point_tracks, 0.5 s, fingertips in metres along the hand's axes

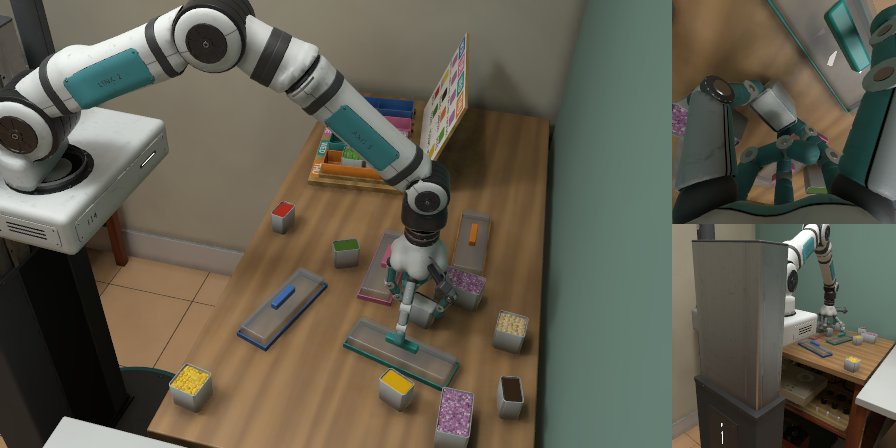R 142 136 1262, -2 77 64, -81 -38 44, 36, tips 0 -51 147, 110 -36 130, 7 10 145, -8 11 146, 20 7 94. Base. Camera 954, 2 -77 -64
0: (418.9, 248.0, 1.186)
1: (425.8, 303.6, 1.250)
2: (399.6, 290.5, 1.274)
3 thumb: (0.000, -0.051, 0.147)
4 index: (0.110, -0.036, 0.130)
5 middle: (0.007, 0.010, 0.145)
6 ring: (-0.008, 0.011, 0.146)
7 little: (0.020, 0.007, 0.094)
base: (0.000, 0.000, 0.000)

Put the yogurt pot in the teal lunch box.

0: (416.3, 224.1, 1.182)
1: (419.6, 279.7, 1.248)
2: (401.1, 269.9, 1.268)
3 thumb: (0.000, -0.037, 0.145)
4 index: (0.112, -0.037, 0.128)
5 middle: (0.005, 0.006, 0.142)
6 ring: (-0.005, 0.005, 0.141)
7 little: (0.020, 0.007, 0.093)
